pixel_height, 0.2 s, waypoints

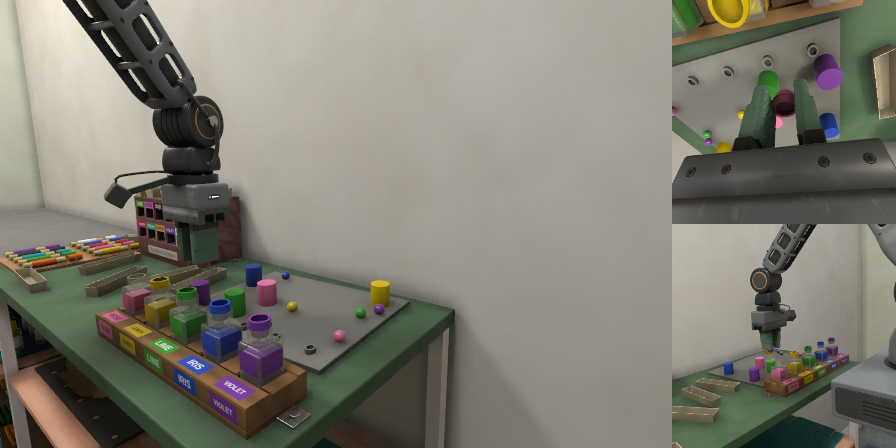R -206 140 555, 0 100 0, -78 0 63, 21. Base. Camera 250, 0 18 98, 100 1 0

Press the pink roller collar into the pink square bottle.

R159250117500500501479
